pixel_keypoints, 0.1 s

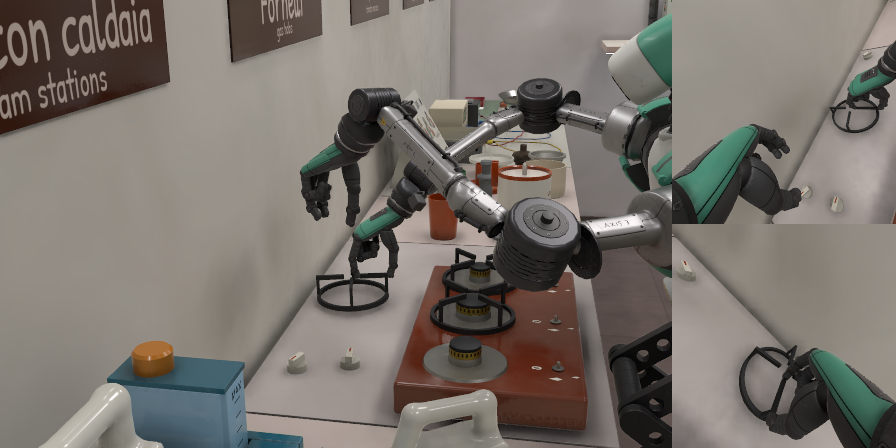R 76 98 1649, 4 96 29, -100 3 4, 34, tips 15 13 124, 15 80 125, 6 44 65, -10 41 58, -22 41 53. L -1 -16 1345, 3 95 30, 73 19 -66, 51, tips 15 -14 125, 24 -80 126, 6 -80 126, -10 -40 66, -21 -39 60. Base. Camera 644, -3 -96 -29

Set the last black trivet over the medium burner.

R536460488546545488527547488t501524496i503476495m500501498r500501499l500501498 L496378500516490498482477501t500500500i500500500m500500500r500500500l500500500 B500500500
